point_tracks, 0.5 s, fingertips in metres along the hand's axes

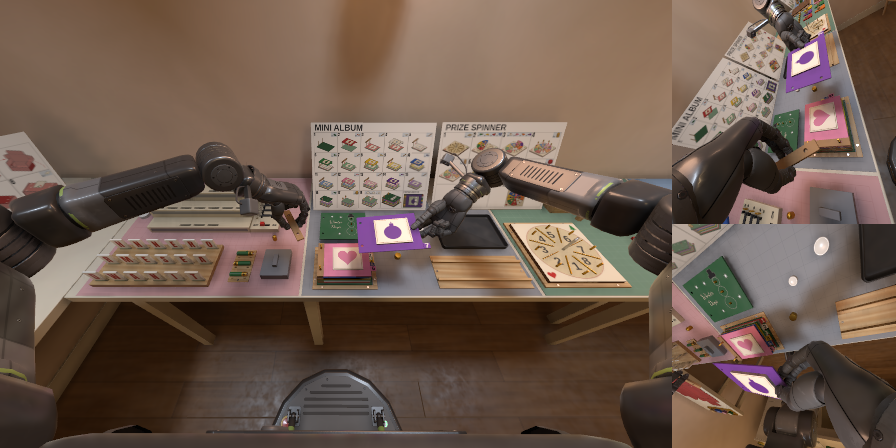R 196 9 557, -87 41 -28, 7 66 75, 0, tips 14 40 124, 23 53 125, 6 53 125, -10 43 56, -22 41 51. L -109 -2 574, 1 66 75, -87 37 -32, 15, tips 15 -31 124, 23 -60 125, 7 -61 125, -10 -41 61, -21 -40 55. Base. Head 0 47. Camera 601, 0 -66 -75
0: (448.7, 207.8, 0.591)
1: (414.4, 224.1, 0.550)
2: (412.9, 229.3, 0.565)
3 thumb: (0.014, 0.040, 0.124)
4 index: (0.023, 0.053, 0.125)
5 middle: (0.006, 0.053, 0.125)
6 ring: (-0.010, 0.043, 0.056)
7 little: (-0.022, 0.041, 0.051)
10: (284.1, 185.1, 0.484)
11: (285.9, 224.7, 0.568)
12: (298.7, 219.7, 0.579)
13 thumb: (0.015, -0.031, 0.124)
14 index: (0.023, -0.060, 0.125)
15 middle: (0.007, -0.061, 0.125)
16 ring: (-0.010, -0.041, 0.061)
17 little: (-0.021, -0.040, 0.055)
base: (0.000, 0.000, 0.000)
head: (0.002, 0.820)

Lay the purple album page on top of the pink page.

0: (449.3, 208.0, 0.592)
1: (415.2, 224.1, 0.550)
2: (413.7, 229.3, 0.565)
3 thumb: (0.015, 0.053, 0.119)
4 index: (0.022, 0.047, 0.122)
5 middle: (0.006, 0.048, 0.122)
6 ring: (-0.010, 0.042, 0.056)
7 little: (-0.021, 0.041, 0.051)
10: (285.3, 185.0, 0.484)
11: (289.5, 223.5, 0.570)
12: (296.8, 220.7, 0.577)
13 thumb: (0.016, -0.041, 0.122)
14 index: (0.023, -0.056, 0.124)
15 middle: (0.006, -0.058, 0.124)
16 ring: (-0.010, -0.042, 0.058)
17 little: (-0.021, -0.041, 0.053)
base: (-0.005, 0.025, 0.000)
